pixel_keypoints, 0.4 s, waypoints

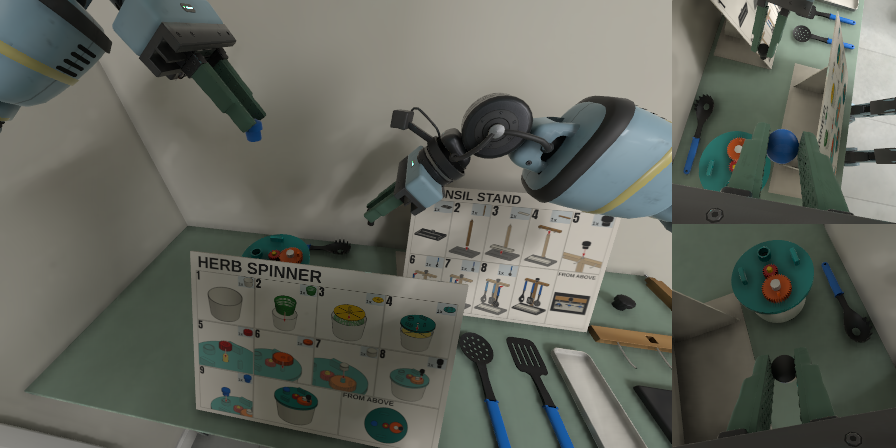R 68 -25 423, -62 48 63, 27 -62 74, 18. L -111 -139 299, 56 69 47, -14 63 -76, 24. Base. Head -3 40. Camera 537, 0 -76 -64

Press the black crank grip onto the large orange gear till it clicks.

R510468755474521709475512673 L329182499409341532416334470 B500500500
